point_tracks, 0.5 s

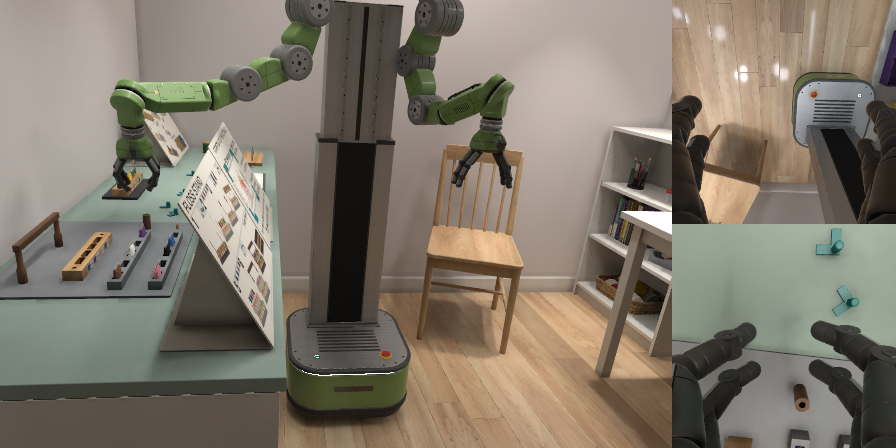R -557 -114 1413, -13 82 56, 96 -4 28, 43, tips 18 -29 147, 18 29 147, -18 29 147, -18 -29 146. L 418 -121 1435, -6 94 33, -99 -1 -14, 126, tips 18 74 147, 18 -74 147, -18 -74 147, -18 74 147. Base. Camera 502, 6 -94 -33
0: (133.5, 144.0, 1.346)
1: (125.5, 182.9, 1.404)
2: (149.3, 182.4, 1.422)
3: (0.018, -0.029, 0.147)
4: (0.018, 0.029, 0.147)
5: (-0.018, 0.029, 0.147)
6: (-0.018, -0.029, 0.146)
10: (487.6, 139.1, 1.395)
11: (456.5, 180.3, 1.425)
12: (505.0, 181.5, 1.445)
13: (0.018, 0.074, 0.147)
14: (0.018, -0.074, 0.147)
15: (-0.018, -0.074, 0.147)
16: (-0.018, 0.074, 0.147)
base: (0.000, 0.000, 0.000)

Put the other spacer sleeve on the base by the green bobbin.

0: (140.4, 157.6, 1.306)
1: (133.2, 197.8, 1.363)
2: (157.2, 198.1, 1.373)
3: (0.018, -0.030, 0.147)
4: (0.018, 0.030, 0.146)
5: (-0.018, 0.030, 0.147)
6: (-0.018, -0.030, 0.147)
